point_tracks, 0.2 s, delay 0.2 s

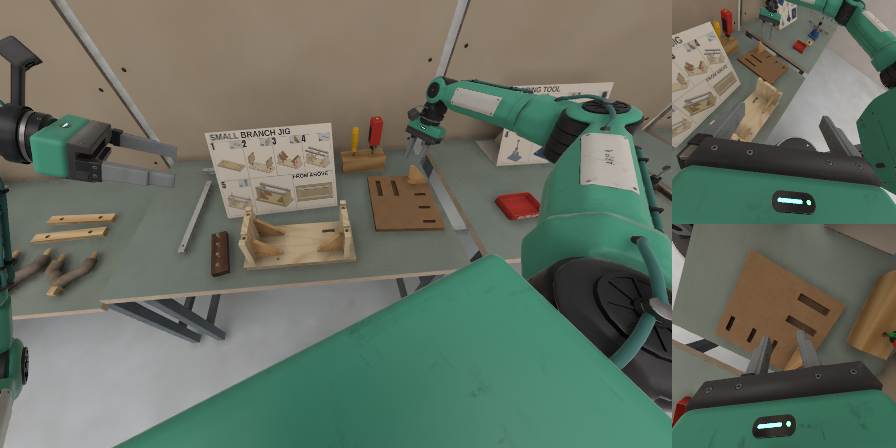R 267 -230 802, -21 74 64, -65 -59 47, 38. L -270 -97 367, 80 9 59, 46 56 -69, 110. Base. Camera 678, 0 -61 -79
0: (427.8, 122.0, 0.725)
1: (418.6, 161.0, 0.788)
2: (405.0, 153.4, 0.815)
10: (50.4, 139.7, 0.295)
11: (163.4, 179.7, 0.321)
12: (167.9, 148.8, 0.412)
base: (0.000, 0.000, 0.000)

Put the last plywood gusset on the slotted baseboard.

0: (441.2, 127.9, 0.775)
1: (423.7, 162.1, 0.844)
2: (416.9, 152.5, 0.877)
10: (50.4, 140.0, 0.295)
11: (163.3, 179.8, 0.321)
12: (167.9, 148.9, 0.412)
